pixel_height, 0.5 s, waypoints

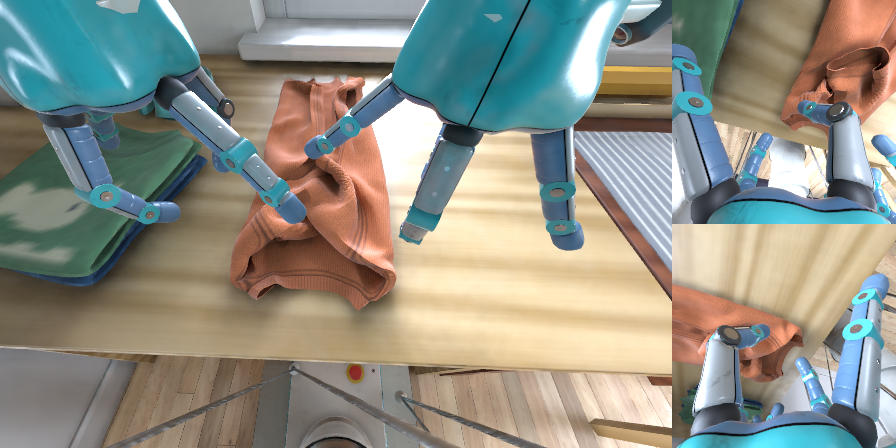R 67 139 118, -4 100 -4, -44 -5 -90, 45, tips 0 -29 123, 92 0 113, 0 29 123, -94 0 111. L -114 142 136, 3 100 -4, 44 3 90, 44, tips 0 29 123, 96 0 108, 0 -29 123, -96 0 108. Base. Head 0 56. Camera 238, 0 83 56, 100 0 0

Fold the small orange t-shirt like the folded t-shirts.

R389264049498489499501t500500500i503500497m500500500r498500498 L229254049498488502501t500500500i500500500m500500500r500500500 B500500500
